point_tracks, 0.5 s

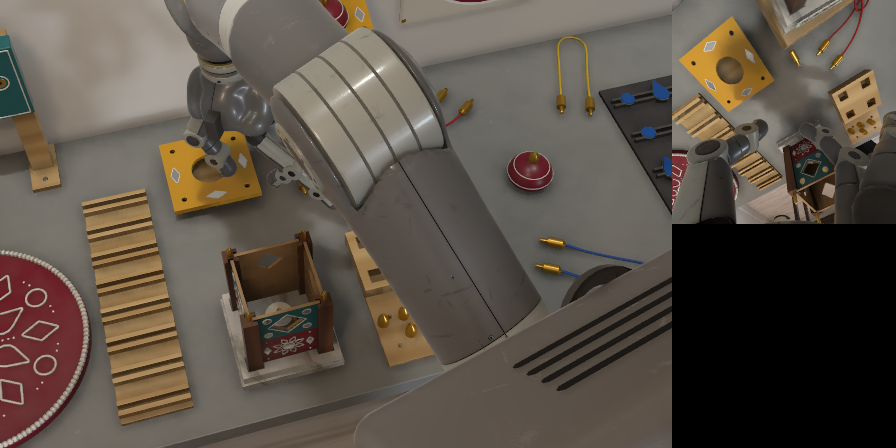R -109 -71 1229, 8 61 79, 94 21 -26, 42, tips 0 -34 176, 30 125 157, 0 32 178, -30 125 157. Base. Camera 1931, 1 -57 -82
0: (234.1, 100.4, 1.134)
1: (227.0, 162.2, 1.237)
2: (272.0, 172.0, 1.221)
3: (0.000, -0.034, 0.176)
4: (0.030, 0.125, 0.157)
5: (0.000, 0.032, 0.178)
6: (-0.030, 0.125, 0.157)
base: (0.000, 0.000, 0.000)

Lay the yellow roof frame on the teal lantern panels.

0: (199.1, 87.2, 1.237)
1: (196.9, 125.2, 1.359)
2: (222.5, 172.1, 1.309)
3: (0.000, -0.053, 0.176)
4: (0.030, 0.124, 0.157)
5: (0.000, 0.051, 0.178)
6: (-0.030, 0.124, 0.158)
